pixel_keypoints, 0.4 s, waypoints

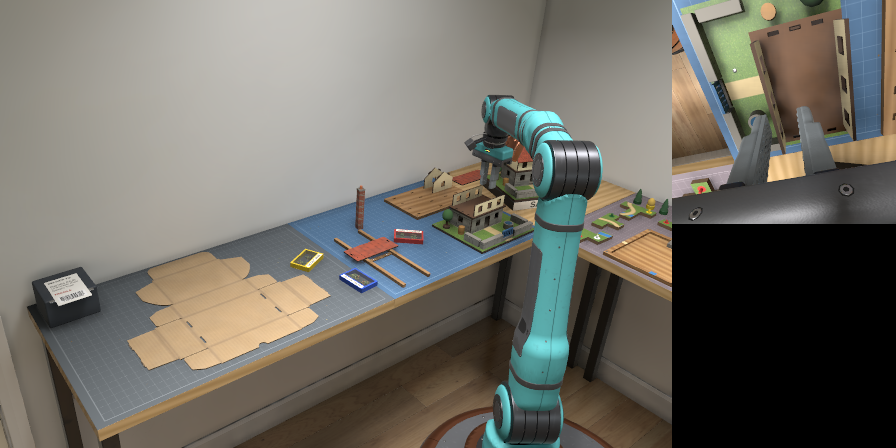R 452 -124 1929, -3 88 48, -61 -39 69, 24. Base. Camera 942, 3 -88 -47

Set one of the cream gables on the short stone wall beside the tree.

R628349569628406567618400566 B500500500
